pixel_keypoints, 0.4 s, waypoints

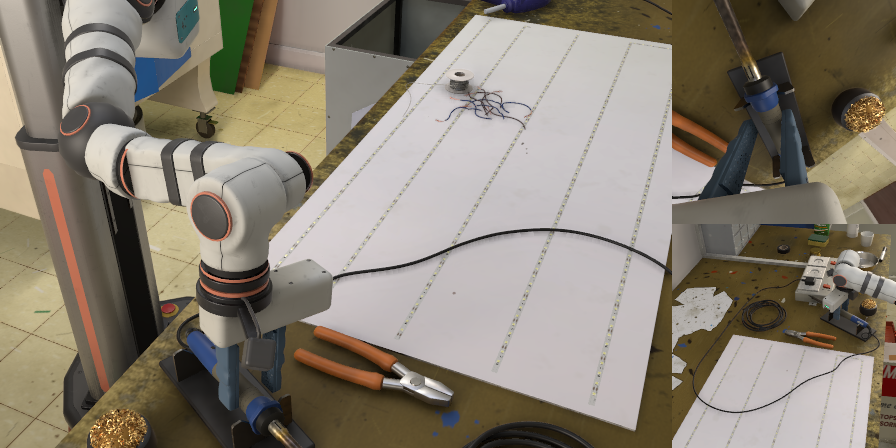R -101 167 744, -7 89 46, -79 23 -56, 38. Camera 1463, 0 -81 -58

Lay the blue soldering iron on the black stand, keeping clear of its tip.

R397584491431719499360761482
